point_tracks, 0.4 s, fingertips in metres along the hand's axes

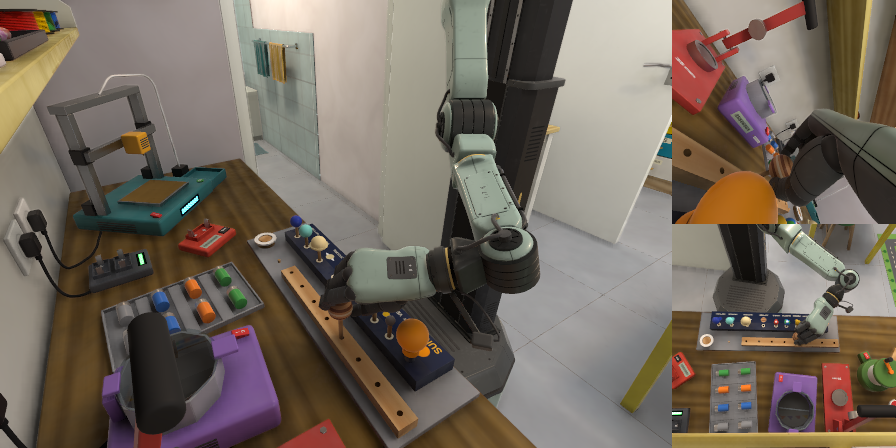R 9 134 593, -49 45 75, -87 -27 -41, 20, tips 20 28 149, 20 82 151, 8 52 83, -13 49 74. Camera 520, -2 -86 -51
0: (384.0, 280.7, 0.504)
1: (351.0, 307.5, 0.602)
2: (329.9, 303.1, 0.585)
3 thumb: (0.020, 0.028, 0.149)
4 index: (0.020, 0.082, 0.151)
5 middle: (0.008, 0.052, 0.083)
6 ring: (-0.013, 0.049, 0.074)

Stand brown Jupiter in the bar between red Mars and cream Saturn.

0: (379.6, 245.9, 0.533)
1: (344.3, 274.4, 0.628)
2: (331.6, 271.2, 0.618)
3 thumb: (0.020, 0.034, 0.148)
4 index: (0.021, 0.077, 0.150)
5 middle: (0.008, 0.052, 0.082)
6 ring: (-0.013, 0.050, 0.072)
